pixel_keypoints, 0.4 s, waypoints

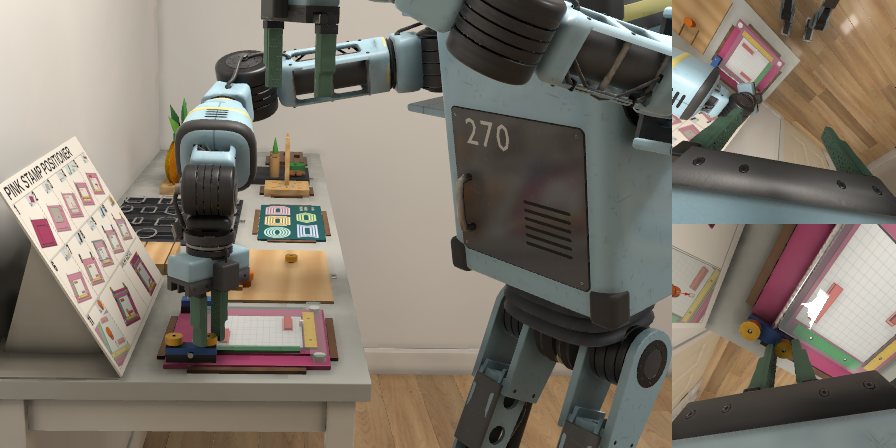R -179 156 1206, -4 97 24, 65 -16 74, 22. L -48 -176 1061, -4 97 25, 54 23 -81, 110. Base. Camera 1325, 4 -97 -25

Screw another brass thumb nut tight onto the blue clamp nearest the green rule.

R374541501361661515386663488 L463143501 B500500500
